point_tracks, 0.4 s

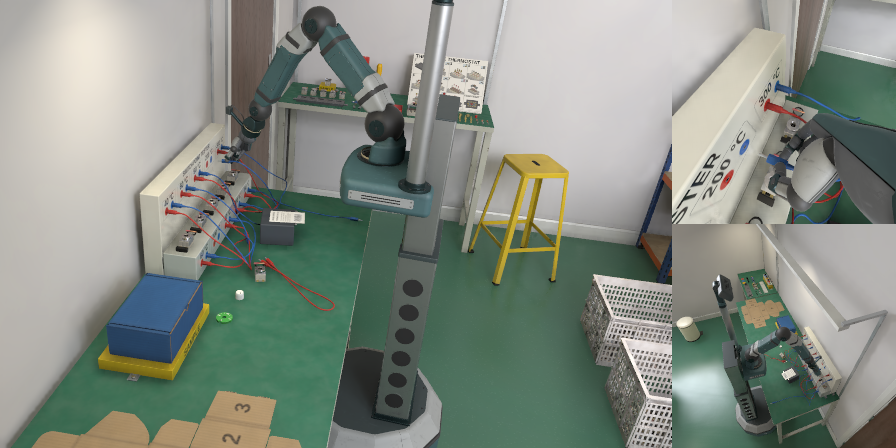R -371 -206 2105, -60 80 -1, 8 7 99, 1, tips 18 34 108, 18 54 110, 6 45 62. Base. Camera 1824, 8 -88 -47
0: (247.4, 134.3, 2.106)
1: (225.4, 161.9, 2.094)
2: (227.0, 162.9, 2.115)
3: (0.018, 0.034, 0.108)
4: (0.018, 0.054, 0.110)
5: (0.006, 0.045, 0.062)
base: (0.000, 0.000, 0.000)

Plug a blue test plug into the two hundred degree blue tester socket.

0: (245.3, 135.0, 2.108)
1: (223.5, 162.7, 2.097)
2: (225.0, 163.6, 2.117)
3: (0.018, 0.045, 0.100)
4: (0.023, 0.035, 0.096)
5: (0.006, 0.045, 0.061)
